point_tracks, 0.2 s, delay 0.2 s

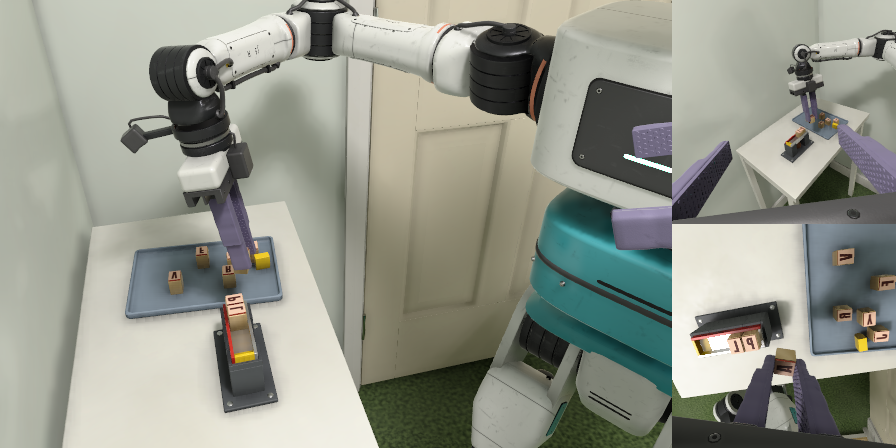R -128 41 809, 18 83 53, 7 -55 83, 23. L 214 -31 406, -82 6 56, 47 -49 74, 128. Base. Camera 614, 0 -83 -55
0: (217.7, 177.0, 0.745)
1: (239.2, 261.8, 0.791)
2: (245.5, 243.4, 0.826)
10: (875.2, 156.5, 0.339)
11: (650.5, 137.5, 0.461)
12: (633.6, 231.8, 0.352)
base: (0.000, 0.000, 0.000)

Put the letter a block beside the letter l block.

0: (217.3, 184.0, 0.732)
1: (237.1, 267.1, 0.783)
2: (244.4, 258.8, 0.798)
